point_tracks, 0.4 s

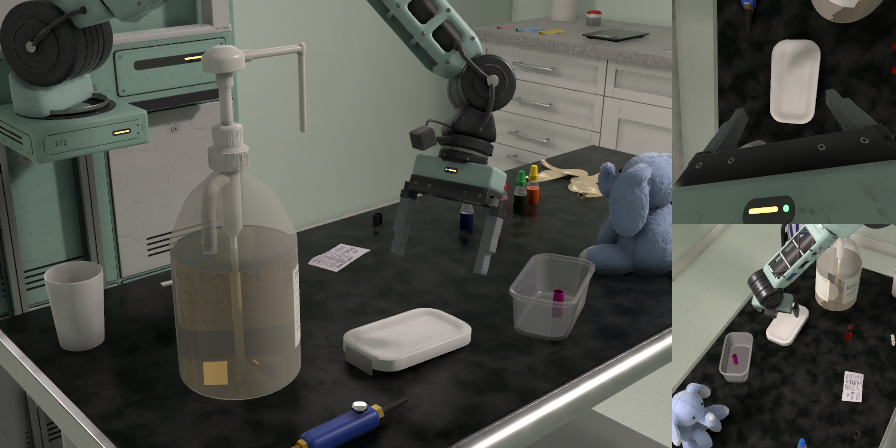R 132 39 1128, -24 97 -2, -81 -19 55, 110. Camera 1458, -1 -94 -35
0: (460.6, 162.9, 1.131)
1: (484.1, 264.7, 1.093)
2: (395.0, 243.3, 1.164)

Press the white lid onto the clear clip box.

0: (449.8, 163.3, 1.109)
1: (457.6, 269.0, 1.072)
2: (385.4, 239.2, 1.166)
